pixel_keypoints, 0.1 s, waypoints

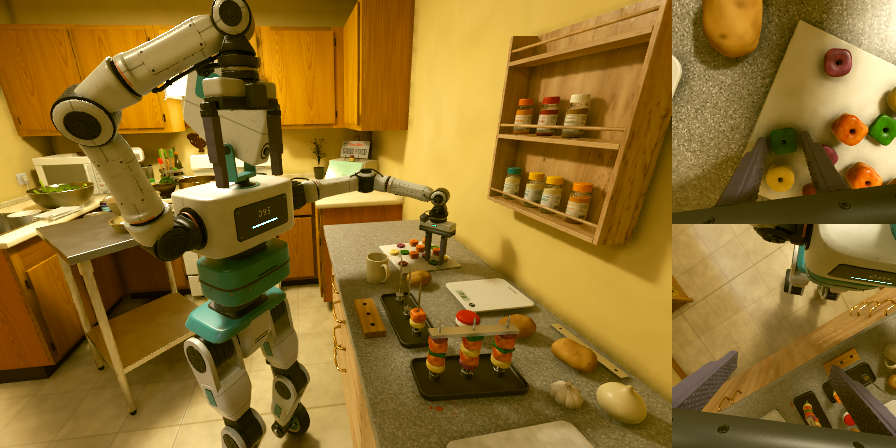R -163 -95 589, 2 94 33, 54 -29 79, 128. L 393 143 1216, 2 94 33, -69 -23 69, 47. Base. Camera 1487, -2 -94 -33

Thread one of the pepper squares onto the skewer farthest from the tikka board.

R408327500 L599511500590550497603556504 B500500499
